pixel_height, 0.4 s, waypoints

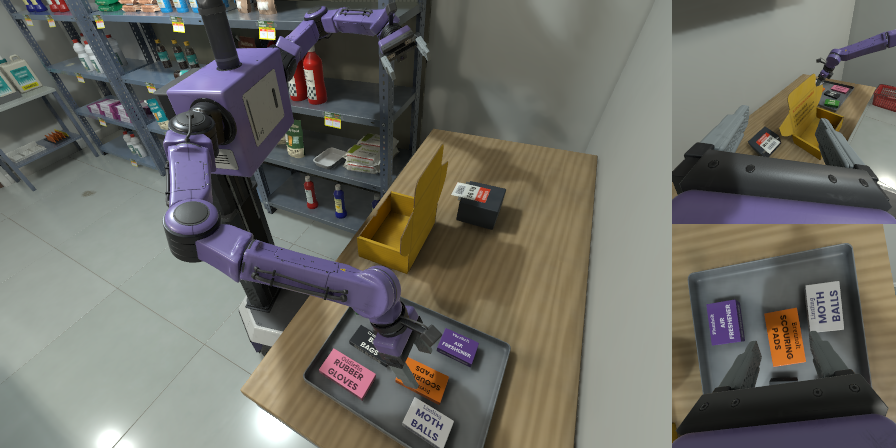R 95 670 297, 37 90 -22, -51 0 -86, 68. L 173 325 986, 23 29 -93, -93 35 -12, 94. Base. Camera 739, -7 68 73, 99 10 0

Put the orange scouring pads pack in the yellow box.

R425376023500500499500 L408063414
